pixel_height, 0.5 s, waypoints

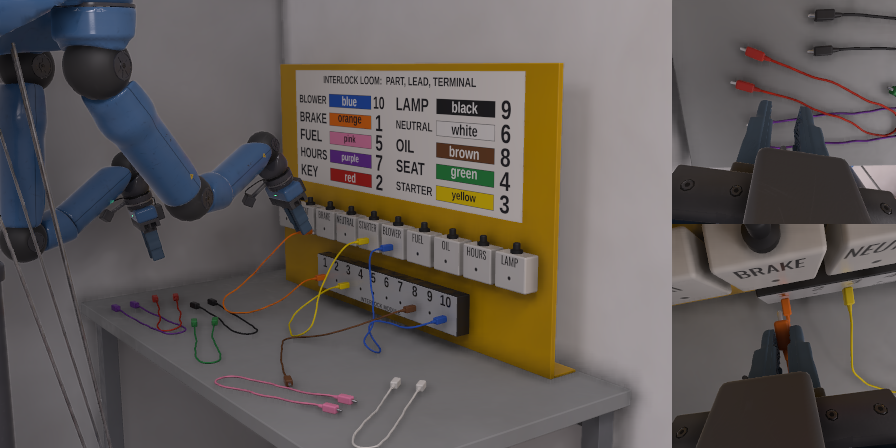R -86 400 2119, 38 89 26, 56 0 -83, 13. L -444 461 2130, 23 97 10, 41 0 -91, 24. Base. Camera 596, 0 18 98, 100 2 0

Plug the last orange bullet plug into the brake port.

R307226196500500500487 L155252135 B500500500
